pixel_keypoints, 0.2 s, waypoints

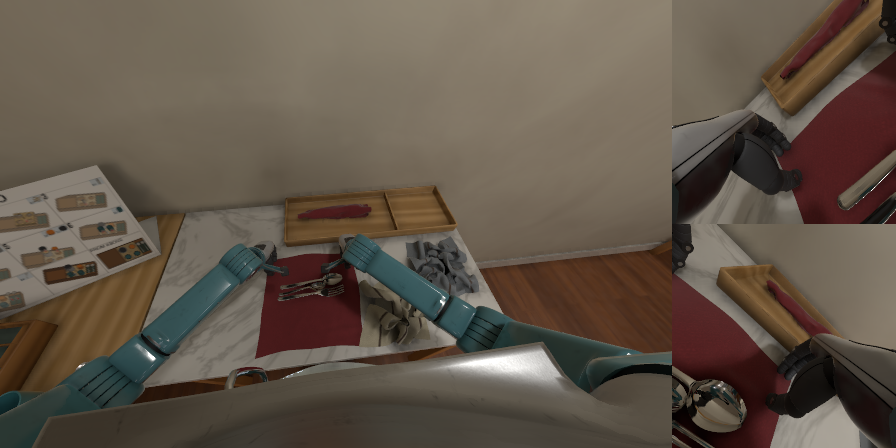R 32 113 717, 0 65 76, -11 -76 64, 33, tips 15 24 124, 21 72 125, 4 73 125. L -201 131 703, 1 65 76, 11 76 -64, 32, tips 15 -24 124, 21 -71 125, 4 -72 125. Base. Camera 1493, 0 -61 -79

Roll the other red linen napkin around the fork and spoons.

R510518501510560505508543497t500497500i500500501m500499501 L426529501435571505436553496t499502500i500498501m500499501 B500500500
